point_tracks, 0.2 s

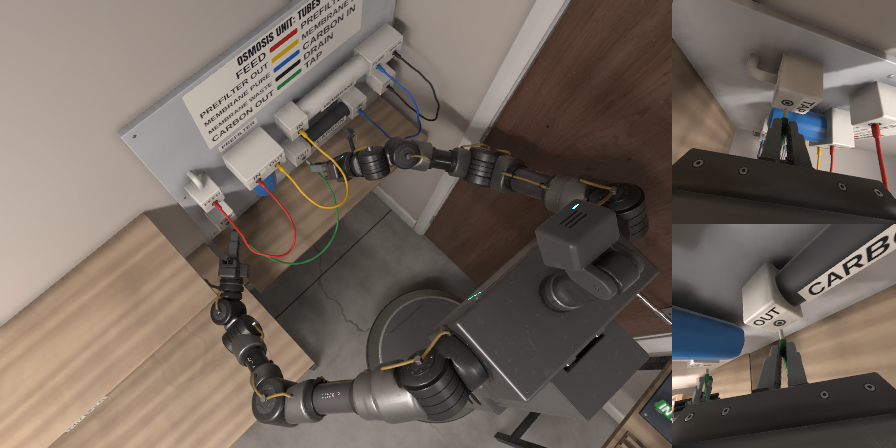R -56 -166 1382, -75 -3 66, 61 -40 68, 9. L -280 35 1325, 4 -97 23, -4 -23 -97, 9. Base. Camera 2321, 1 -31 -95
0: (347.4, 163.9, 1.303)
1: (312.3, 167.6, 1.372)
2: (318.8, 164.4, 1.392)
10: (230.7, 278.7, 1.297)
11: (233.3, 234.6, 1.311)
12: (235.9, 236.7, 1.339)
base: (0.000, 0.000, 0.000)

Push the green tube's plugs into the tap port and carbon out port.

0: (347.4, 163.8, 1.303)
1: (313.3, 167.1, 1.375)
2: (317.8, 164.9, 1.389)
10: (229.5, 276.7, 1.298)
11: (232.5, 233.0, 1.316)
12: (234.3, 234.6, 1.336)
